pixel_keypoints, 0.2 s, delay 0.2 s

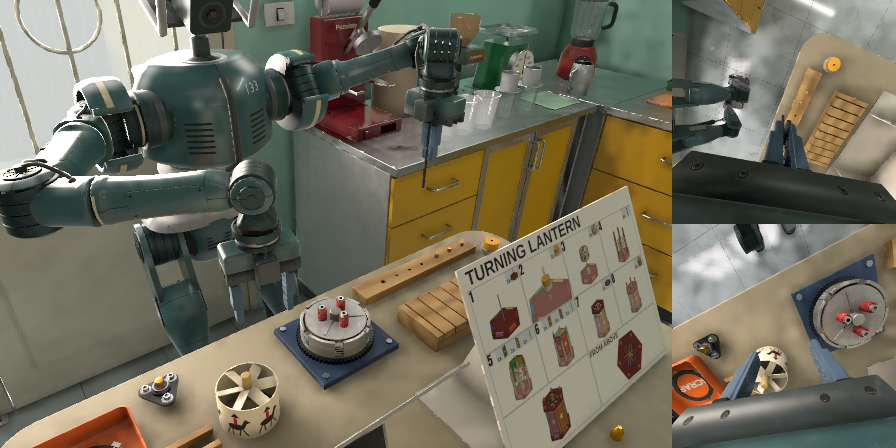R -111 130 784, 0 86 51, 91 -21 36, 68. L 191 -147 1028, -1 86 51, 69 38 -62, 5. Base. Camera 1456, 1 -86 -51

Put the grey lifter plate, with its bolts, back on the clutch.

R353549451333655462394640448 L598305500596393502588389498 B500500500
